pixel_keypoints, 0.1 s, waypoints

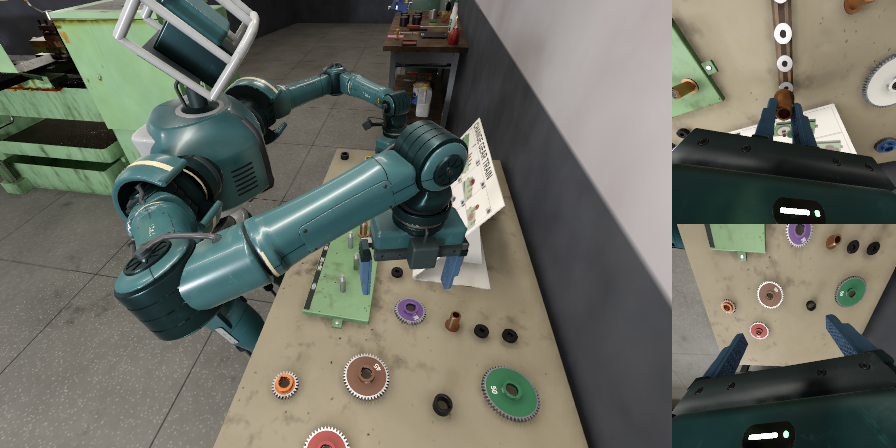R 104 85 491, 2 76 65, 100 -6 4, 110. L 171 -168 1033, 4 75 66, 68 -51 53, 21. Base. Camera 687, -3 -75 -66

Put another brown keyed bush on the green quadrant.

R580492500526589499612579500 L548378460548430456543433469 B500500500
